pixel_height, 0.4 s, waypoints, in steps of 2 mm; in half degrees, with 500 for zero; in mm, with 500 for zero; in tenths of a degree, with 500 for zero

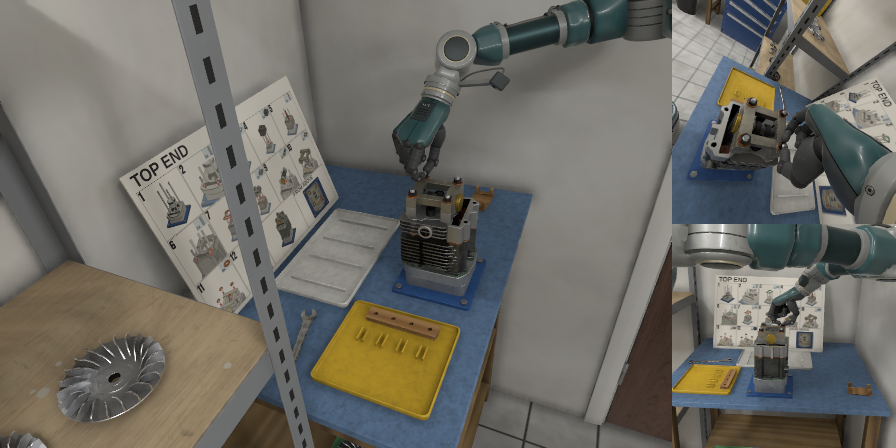R 116 440 766, -2 100 -4, -71 -4 -70, 2, tips 13 34 107, 19 57 109, 6 45 63, -10 42 57, -22 41 51. Base. Camera 1443, -6 57 82, 99 10 0

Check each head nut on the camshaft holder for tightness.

R422178501501543500498t509521486i503479484m500500500r499501499l501499500 B500500500
